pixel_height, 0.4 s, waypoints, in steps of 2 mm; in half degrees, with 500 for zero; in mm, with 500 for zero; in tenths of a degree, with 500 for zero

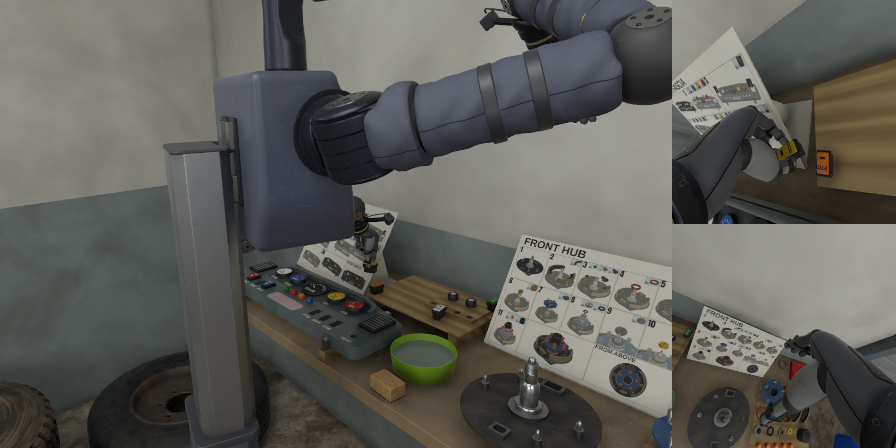R 387 54 861, 0 100 0, 91 0 41, 96, tips 15 -12 123, 21 106 124, 4 106 125, -13 107 122, -28 104 102. L 93 509 1381, 0 100 0, -40 0 -92, 9, tips 15 -30 124, 15 -63 125, 7 -45 62, -10 -43 56, -22 -42 51. Base. Camera 1492, -1 27 96, 100 3 0

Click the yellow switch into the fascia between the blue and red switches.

R554117719500500500500 L320261491500444500491t501486496i502514495m500500500r500500500l500500500 B500500500
